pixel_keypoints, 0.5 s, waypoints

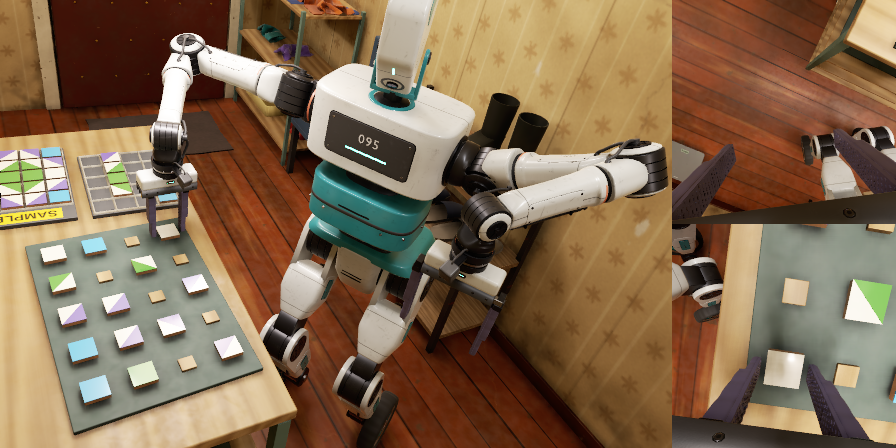R -413 9 1426, -17 78 60, -85 19 -49, 60. L 190 191 1065, -17 78 60, -86 -42 30, 128. Base. Camera 971, 17 -78 -60

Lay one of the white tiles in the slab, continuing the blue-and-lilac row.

R332445500341501493323507507 L621583500 B500500500
